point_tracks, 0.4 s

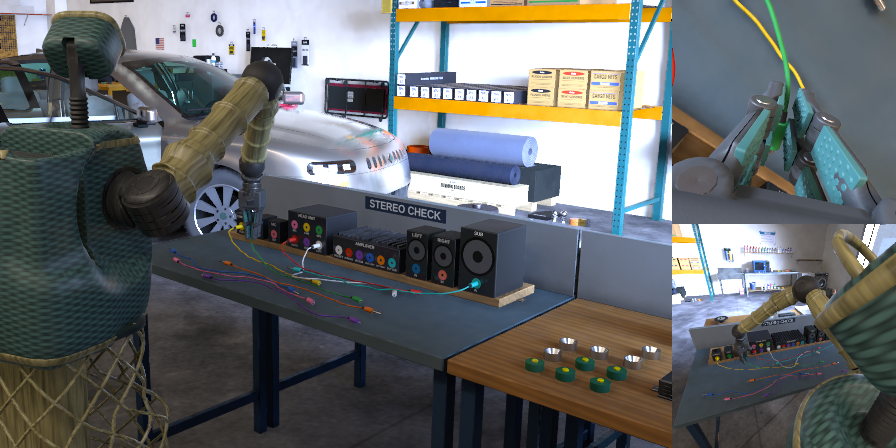R -278 30 2708, -1 98 21, -96 -7 28, 11. Camera 711, 1 -98 -22
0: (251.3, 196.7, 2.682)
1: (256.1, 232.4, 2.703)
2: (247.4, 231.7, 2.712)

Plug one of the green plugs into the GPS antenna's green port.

0: (245.3, 192.3, 2.750)
1: (248.0, 227.2, 2.770)
2: (243.5, 226.4, 2.781)
